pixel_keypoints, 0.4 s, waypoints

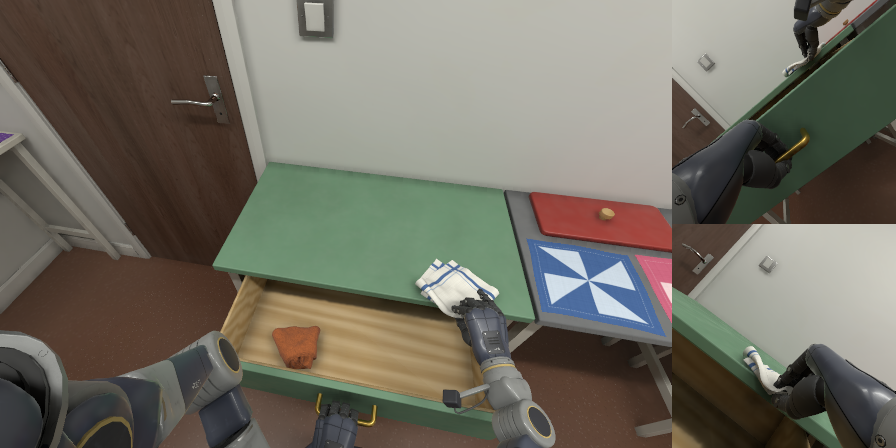R 275 193 690, -4 -12 99, -3 -99 -12, 1, tips 15 32 125, 22 48 125, 4 49 126, -12 47 122, -28 90 109. L 25 416 649, 14 21 97, -25 95 -17, 0, tips 16 -48 122, 21 -58 125, 5 -51 125, -12 -56 121, -28 -60 109. Base. Camera 1456, 0 -67 -75

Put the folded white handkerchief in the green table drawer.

R652652476623621480623612481t501520494i498491496m501493497r500500500l500500500 L503837493510801494512786494t500475486i499516494m500505498r500502499l502505498 B500500500
